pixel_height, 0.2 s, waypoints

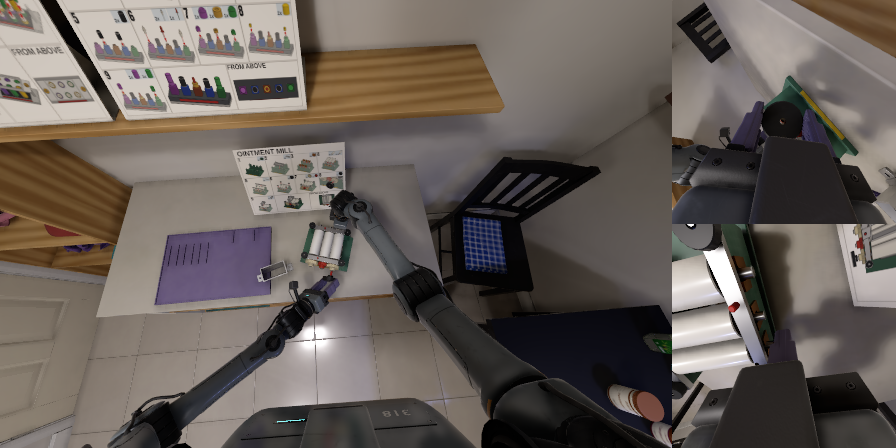R 24 868 329, 0 100 0, 21 0 98, 0. L -24 865 99, 57 50 65, -75 64 16, 54. Base. Camera 943, 0 93 36, 100 0 0

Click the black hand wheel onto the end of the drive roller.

R341225075500500500500 L328282074500500500490 B500500500
